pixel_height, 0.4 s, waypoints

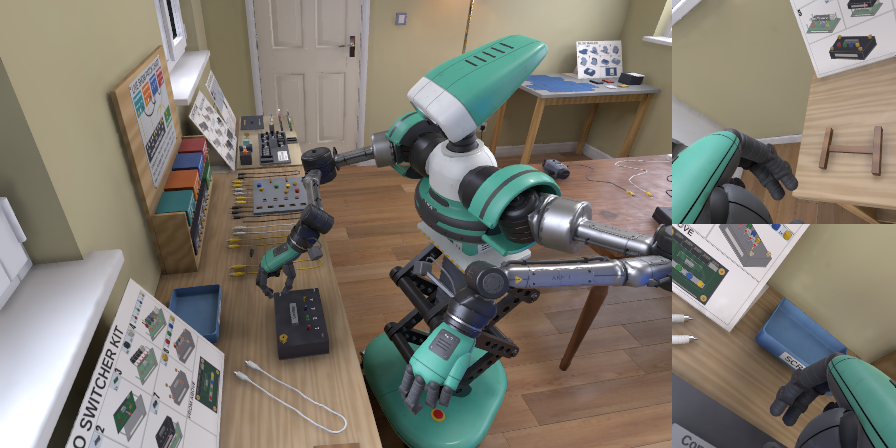R -143 706 784, -1 100 -2, -98 -1 -18, 21, tips 15 29 124, 23 65 125, 6 65 125, -10 40 66, -22 39 59. L 147 604 422, -1 100 -1, 71 1 70, 25, tips 15 -27 124, 24 -67 125, 6 -67 125, -10 -40 66, -22 -39 59. Base. Camera 805, 0 54 84, 100 -1 0

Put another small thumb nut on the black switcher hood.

R271254098501500499499t500500500i500500500m500500500l500500500 L421392201500500500501t500501500i500500500m500500500r500500500l500500500 B500500500
